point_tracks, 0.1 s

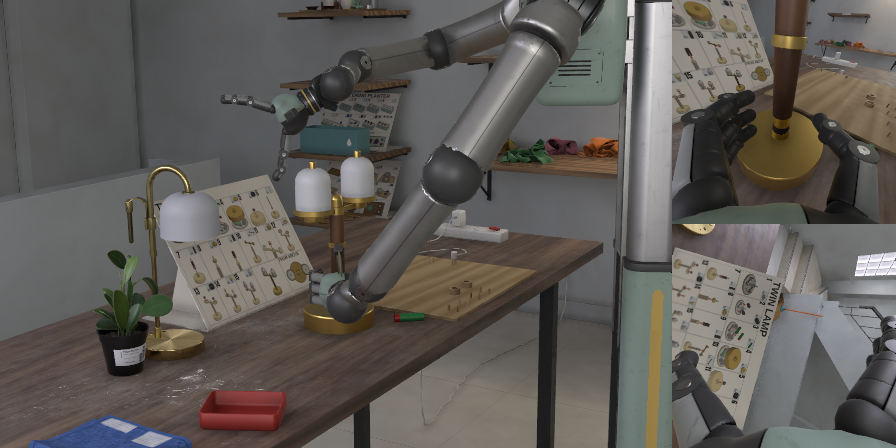R -196 -181 2157, -85 53 3, -52 -82 -23, 126, tips 0 -102 125, 23 101 130, 0 101 130, -23 101 130. L 8 123 2066, -5 -10 99, 100 -4 5, 66, tips 0 43 145, 23 -41 147, 0 -41 147, -23 -41 147. Base. Camera 653, -2 -98 -21
0: (291.9, 110.7, 2.153)
1: (263.2, 167.9, 2.174)
2: (226.9, 111.5, 2.140)
3: (0.000, -0.102, 0.125)
4: (0.023, 0.101, 0.130)
5: (0.000, 0.101, 0.130)
6: (-0.023, 0.101, 0.130)
10: (342.3, 291.7, 1.946)
11: (359.3, 281.3, 2.068)
12: (318.2, 283.0, 2.063)
13: (0.000, 0.043, 0.145)
14: (0.023, -0.041, 0.147)
15: (0.000, -0.041, 0.147)
16: (-0.023, -0.041, 0.147)
base: (0.000, 0.000, 0.000)

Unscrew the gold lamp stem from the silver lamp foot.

0: (295.0, 112.1, 2.136)
1: (266.2, 170.0, 2.156)
2: (229.6, 113.2, 2.120)
4: (0.023, 0.101, 0.129)
5: (0.000, 0.101, 0.129)
6: (-0.023, 0.101, 0.129)
10: (342.0, 291.8, 1.951)
11: (356.8, 281.5, 2.073)
12: (320.2, 283.1, 2.069)
13: (0.000, 0.038, 0.145)
14: (0.023, -0.036, 0.147)
15: (0.000, -0.036, 0.147)
16: (-0.023, -0.036, 0.147)
